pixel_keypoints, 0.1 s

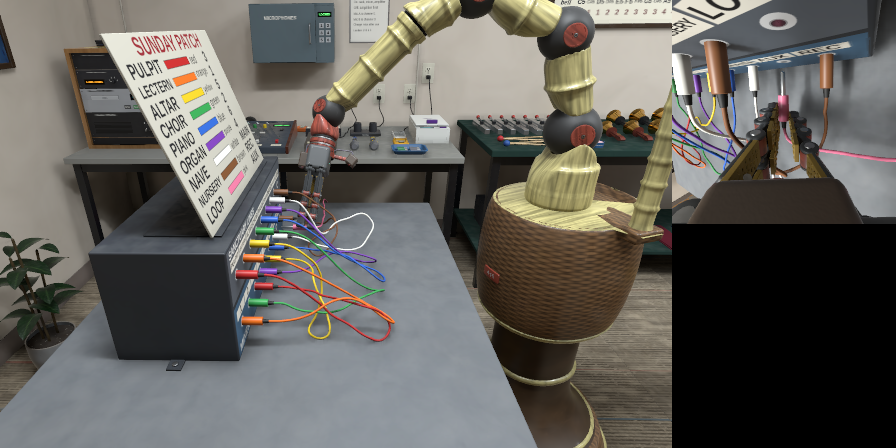R -70 -7 1038, -19 98 -10, 3 10 99, 12. Base. Camera 494, -1 -91 -42

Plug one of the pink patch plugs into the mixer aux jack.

R479424500470494506470495494
